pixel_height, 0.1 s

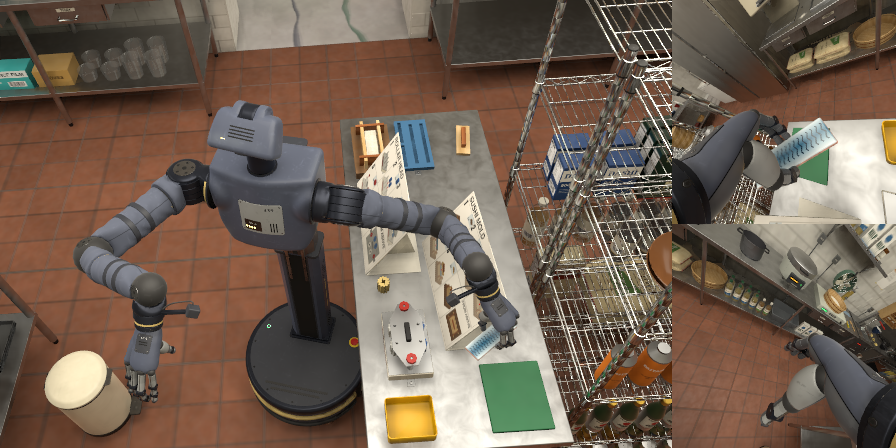R -456 1270 554, 0 100 0, -22 0 -97, 96, tips 15 -12 123, 21 106 124, 4 106 125, -13 107 122, -28 104 102. L 345 1442 715, 0 100 0, -62 0 78, 43, tips 15 -16 124, 24 -74 125, 6 -74 125, -10 -43 56, -22 -42 51. Base. Camera 1758, -4 79 61, 100 5 0

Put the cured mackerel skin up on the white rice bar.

R161372488 L492335316500500500485t501488498i499506499m500505499r500500500l500500500 B500500501
